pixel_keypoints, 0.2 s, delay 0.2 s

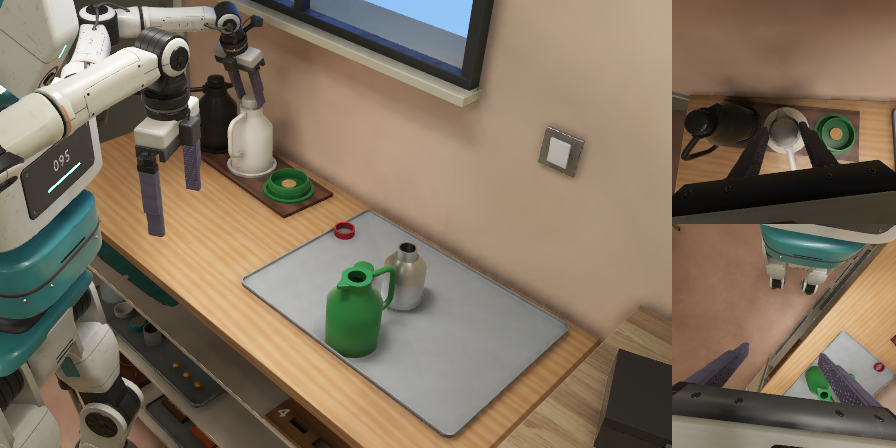R -259 -32 1185, -5 81 58, 25 -55 80, 128. L -231 -343 1986, 13 61 78, 83 36 -43, 57. Base. Camera 1107, 5 -81 -58

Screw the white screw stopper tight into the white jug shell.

R334372500 L414260498429310511401310489 B500500500
